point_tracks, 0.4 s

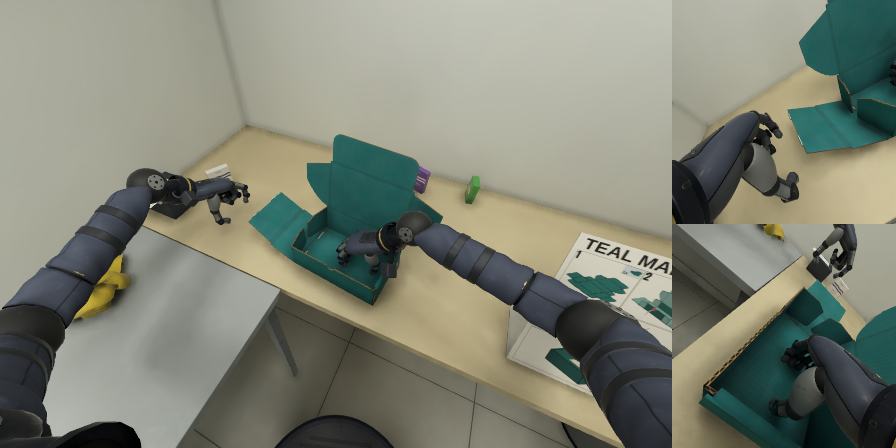R 57 113 734, 0 65 76, -92 -31 26, 59, tips 11 9 123, 20 83 125, 4 82 125, -13 83 121, -27 85 109. L -266 -36 756, 28 60 75, -51 75 -41, 38, tips 15 -10 116, 15 -83 116, 6 -43 74, -10 -40 66, -21 -39 59. Base. Head 6 49. Camera 644, 0 -66 -75
0: (359.9, 238.4, 0.643)
1: (370.7, 271.3, 0.724)
2: (342.8, 260.8, 0.745)
3: (0.011, 0.009, 0.123)
4: (0.020, 0.083, 0.125)
5: (0.004, 0.082, 0.125)
6: (-0.013, 0.083, 0.121)
7: (-0.027, 0.085, 0.109)
10: (209.3, 177.8, 0.666)
11: (229.6, 217.7, 0.744)
12: (243.8, 201.9, 0.768)
13: (0.015, -0.010, 0.116)
14: (0.015, -0.083, 0.116)
15: (0.006, -0.043, 0.074)
16: (-0.010, -0.040, 0.066)
17: (-0.021, -0.039, 0.059)
base: (0.000, 0.000, 0.000)
head: (0.105, 0.855)

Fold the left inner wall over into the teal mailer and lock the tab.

0: (360.7, 245.5, 0.658)
1: (370.9, 277.3, 0.738)
2: (344.4, 267.5, 0.758)
3: (0.015, 0.011, 0.124)
4: (0.021, 0.082, 0.125)
6: (-0.012, 0.083, 0.121)
10: (210.3, 181.9, 0.694)
11: (231.4, 221.3, 0.765)
12: (245.2, 205.2, 0.792)
13: (0.015, -0.008, 0.117)
14: (0.015, -0.086, 0.118)
16: (-0.010, -0.040, 0.065)
head: (0.102, 0.853)
